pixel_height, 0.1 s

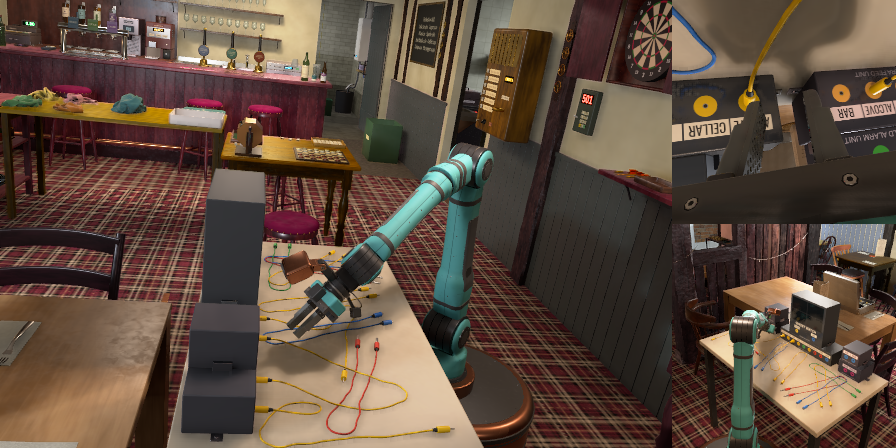R -16 690 1229, -65 69 -32, 46 1 -89, 32. Camera 767, 4 32 95, 99 -12 0

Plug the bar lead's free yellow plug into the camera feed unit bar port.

R308330077501472497500
